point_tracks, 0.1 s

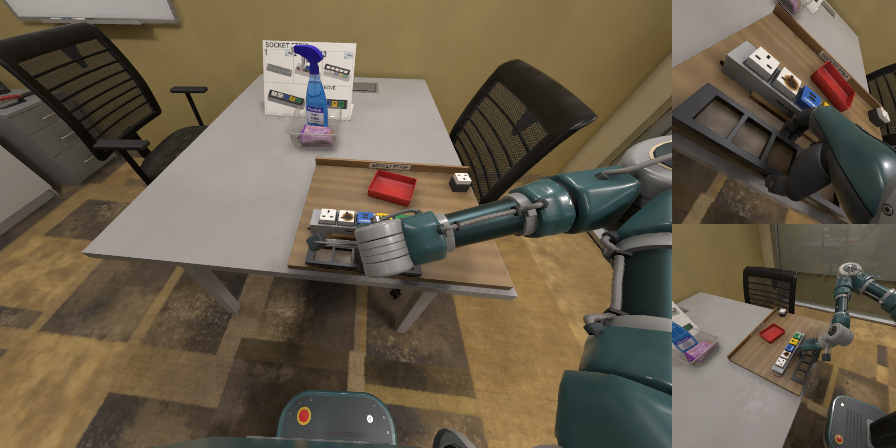R 63 81 535, 0 65 76, 11 -75 65, 52, tips 15 14 124, 23 81 125, 6 81 125, -10 43 56, -22 41 51. Camera 492, 0 -65 -76
0: (367.0, 224.2, 0.444)
1: (361.0, 270.2, 0.512)
2: (361.9, 244.5, 0.559)
3: (0.015, 0.014, 0.124)
4: (0.023, 0.081, 0.125)
5: (0.006, 0.081, 0.125)
6: (-0.010, 0.043, 0.056)
7: (-0.022, 0.041, 0.051)

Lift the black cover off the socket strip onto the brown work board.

0: (367.0, 223.9, 0.444)
1: (361.1, 267.6, 0.516)
2: (361.8, 246.6, 0.554)
3: (0.015, 0.018, 0.124)
4: (0.023, 0.080, 0.125)
5: (0.006, 0.080, 0.125)
6: (-0.011, 0.043, 0.056)
7: (-0.021, 0.041, 0.051)
